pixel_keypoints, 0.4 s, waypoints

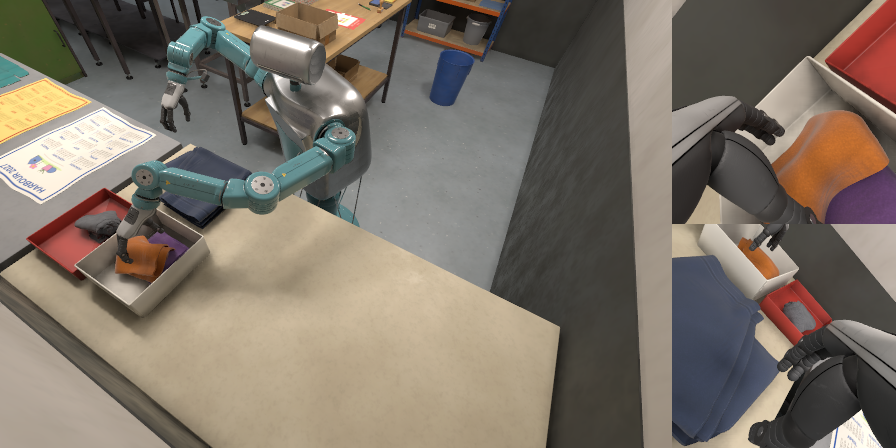R -564 -365 1138, -8 63 77, -38 69 -61, 60, tips 15 9 124, 21 85 125, 4 84 125. L -551 56 903, -7 61 79, 50 -66 56, 96, tips 15 10 124, 21 -104 124, 4 -105 125. Base. Camera 1684, 7 -61 -79

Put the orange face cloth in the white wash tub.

R334301500t500500500i500500500m500500500 L282473458318495461285535464t500499500i500500500m500500500
